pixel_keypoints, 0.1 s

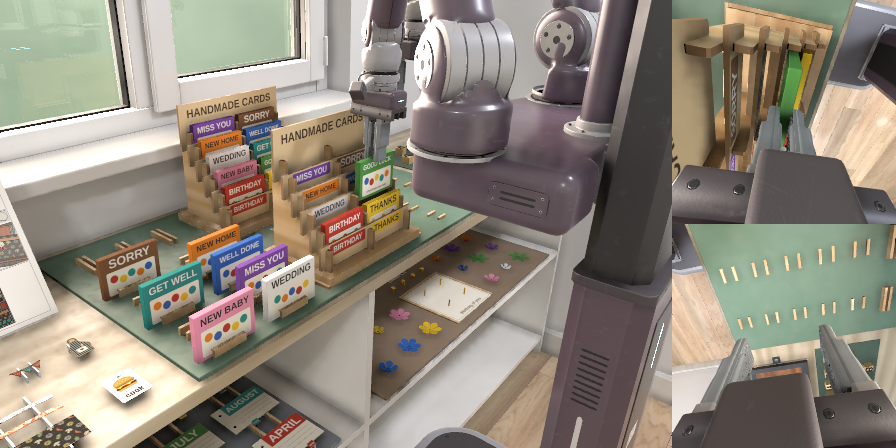R 174 -293 1293, -1 91 41, -76 -28 58, 70. L 75 -135 1108, -4 92 39, 76 28 -58, 11. Base. Camera 1289, 1 -91 -42

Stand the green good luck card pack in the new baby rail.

R580220500 L541322510541416513533412507 B500500500
